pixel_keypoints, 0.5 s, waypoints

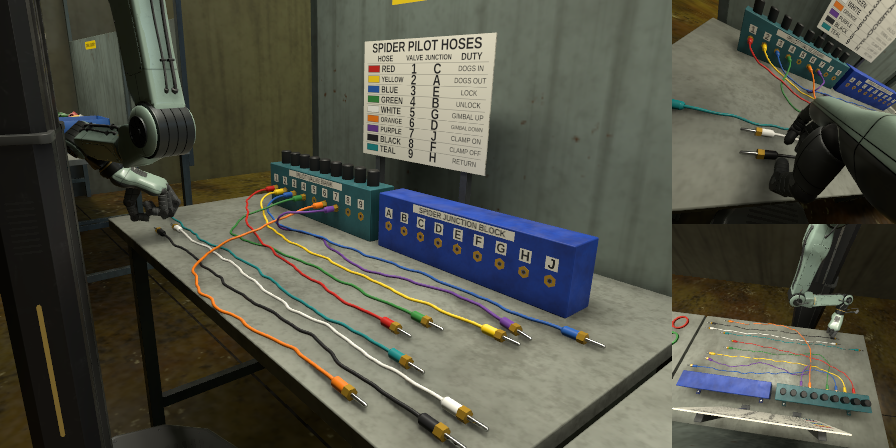R -465 -8 1307, 2 91 42, 98 -11 19, 14, tips 22 33 129, 23 79 130, 8 52 89, -13 48 80. Base. Camera 415, 0 -96 -29

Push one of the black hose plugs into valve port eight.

R318449519321513519331512518t500501500i499499500m500500499r500501500 B500500500
